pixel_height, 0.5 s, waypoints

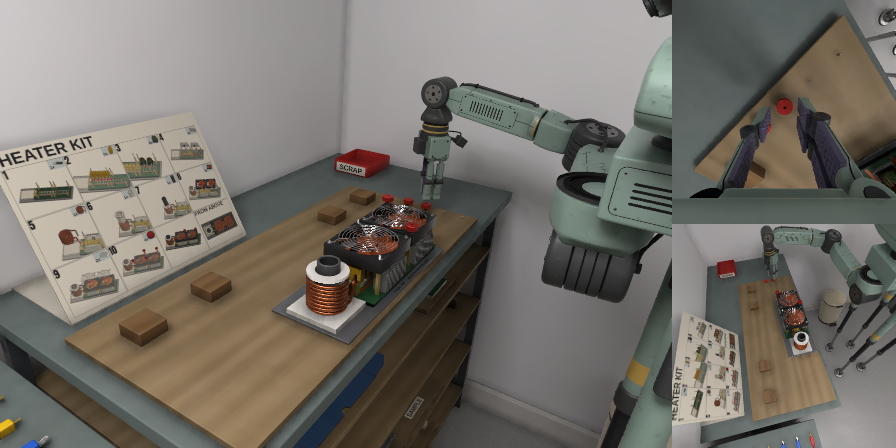R 254 445 1178, 0 100 -1, 21 -1 -98, 34. Base. Camera 514, 2 42 91, 100 -4 0

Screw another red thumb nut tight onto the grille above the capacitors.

R425199041501500500503 B500500500
